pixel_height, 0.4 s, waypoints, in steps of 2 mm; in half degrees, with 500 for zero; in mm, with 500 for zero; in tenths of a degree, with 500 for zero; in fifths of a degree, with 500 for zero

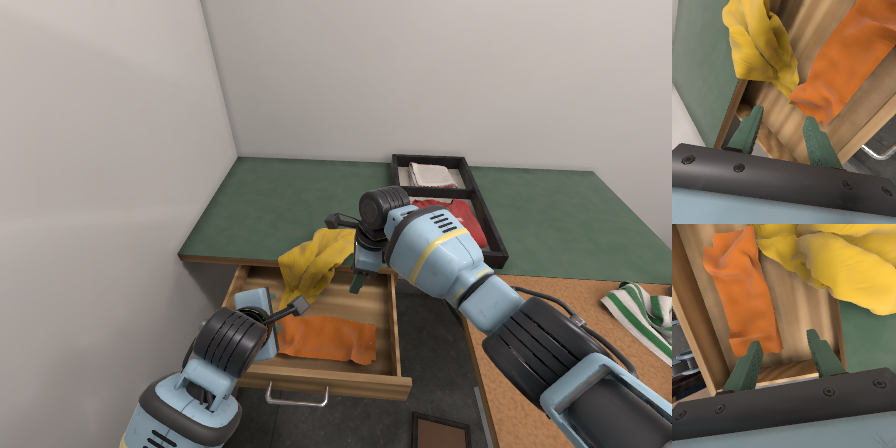R 44 553 436, -21 98 1, 8 1 100, 54. L -127 541 337, 5 74 67, 20 65 -73, 49. Base. Head 5 42. Camera 1411, 0 67 74, 100 0 0

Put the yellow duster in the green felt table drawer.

R354276429 L271312435500500500500 B534503500 E500499
